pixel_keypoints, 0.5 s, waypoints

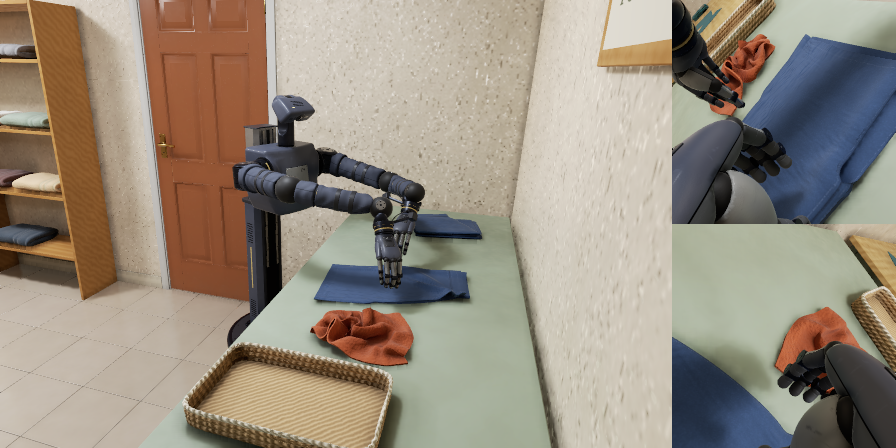R 171 169 1406, -3 93 36, 20 36 -91, 57, tips 15 11 124, 21 83 125, 4 82 125, -13 83 121, -27 85 109. L 214 95 1616, -4 96 29, 47 -23 85, 47, tips 15 -16 125, 21 -77 125, 4 -78 125, -13 -78 122, -28 -80 109. Base. Camera 691, 2 -94 -33

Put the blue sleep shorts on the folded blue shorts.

R554555511547595515556617510t500500500i500501500m500500500l500500500 L560513514561556515553565510t500500500m500501500r500500500l500501500 B500500500
